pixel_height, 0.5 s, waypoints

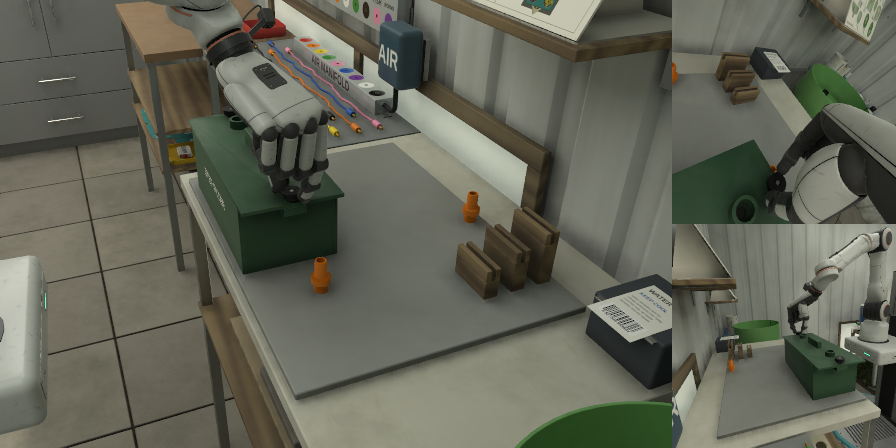R -62 450 841, 1 100 0, 79 -1 -61, 14, tips 21 40 177, 22 88 178, 9 64 89, -14 61 79, -31 59 72. Base. Camera 612, 0 52 85, 100 0 0

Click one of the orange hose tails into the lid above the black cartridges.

R293167189500501500510t501494499i499509500m500498512r500498506l501497507 B500500500
